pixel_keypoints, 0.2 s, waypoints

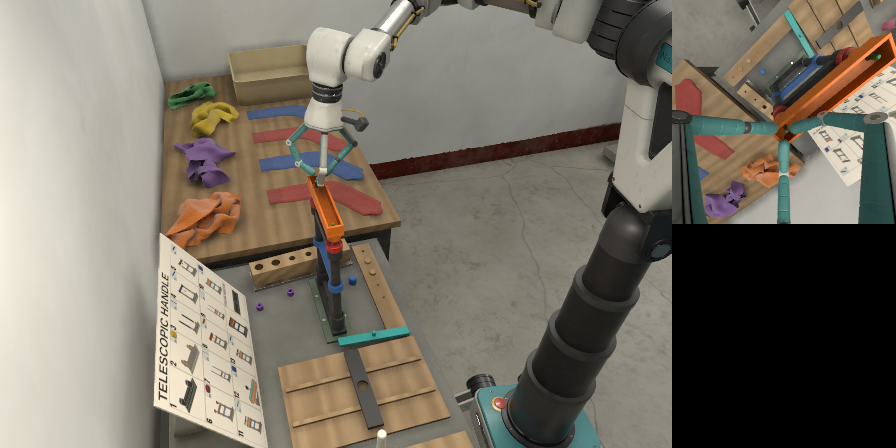R -39 -86 1043, -10 80 60, -83 27 -49, 19, tips 0 -16 167, 14 8 168, -14 8 168. Base. Camera 951, -2 -76 -65

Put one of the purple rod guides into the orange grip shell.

R485345476491418481471425475t500495500i505503500m495503500
